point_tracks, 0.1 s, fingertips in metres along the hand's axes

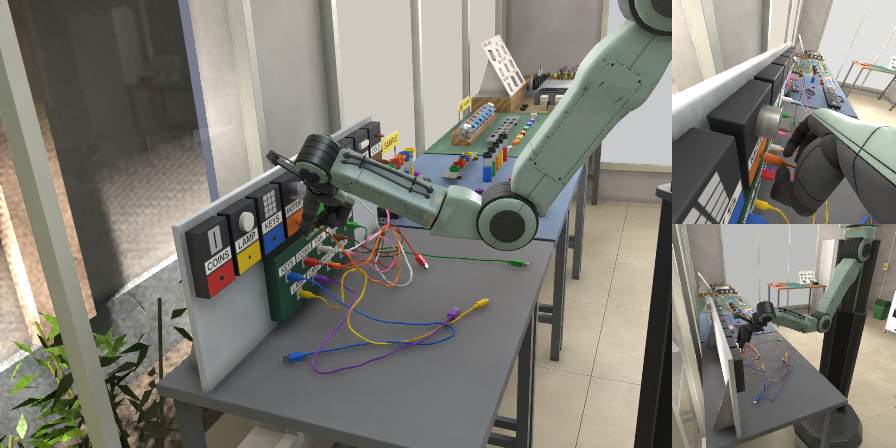R -47 14 1345, -29 79 54, 54 -33 77, 7, tips 22 38 129, 24 76 131, 8 53 90, -13 48 79. Base. Camera 1550, -8 -93 -36
0: (329.0, 183.2, 1.280)
1: (309.4, 231.6, 1.334)
2: (316.5, 227.3, 1.355)
3 thumb: (0.022, 0.038, 0.129)
4 index: (0.024, 0.076, 0.131)
5 middle: (0.008, 0.053, 0.090)
6 ring: (-0.013, 0.048, 0.079)
base: (0.000, 0.000, 0.000)

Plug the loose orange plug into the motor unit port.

0: (329.5, 184.7, 1.280)
1: (309.9, 233.0, 1.335)
2: (316.9, 228.7, 1.356)
5 middle: (0.008, 0.052, 0.089)
6 ring: (-0.013, 0.049, 0.079)
